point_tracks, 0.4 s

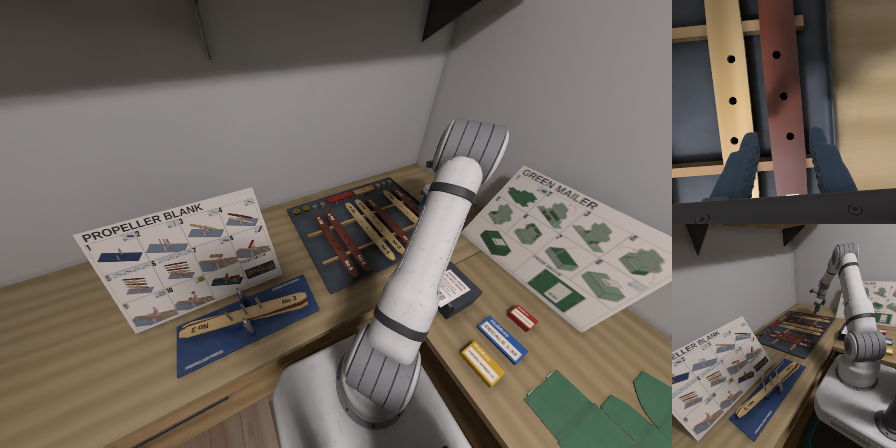R 362 -74 903, -11 53 84, 89 -31 32, 40. Base. Camera 660, 0 -70 -71
0: (439.8, 184.4, 0.803)
1: (419.1, 206.7, 0.894)
2: (430.4, 202.5, 0.913)
base: (0.000, 0.000, 0.000)

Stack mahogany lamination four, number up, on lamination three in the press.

0: (439.4, 185.8, 0.806)
1: (418.7, 207.8, 0.897)
2: (430.0, 203.4, 0.916)
